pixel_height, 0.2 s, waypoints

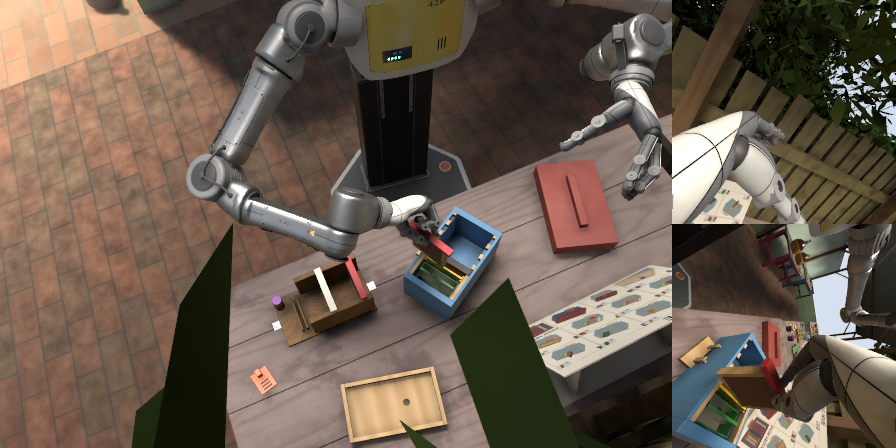R 80 1160 522, 49 77 -40, 68 -5 73, 4, tips 16 36 134, 17 64 135, 7 48 68, -11 47 60. L 327 811 477, -74 30 -60, -59 13 79, 104, tips 9 10 133, 25 -112 135, 6 -113 135, -11 -113 131. Base. Camera 1405, -10 90 43, 99 11 0

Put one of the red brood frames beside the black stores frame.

R450229242500491500496t501515496i502487496m500500500r500500500 L597163594500500500500 B500500500
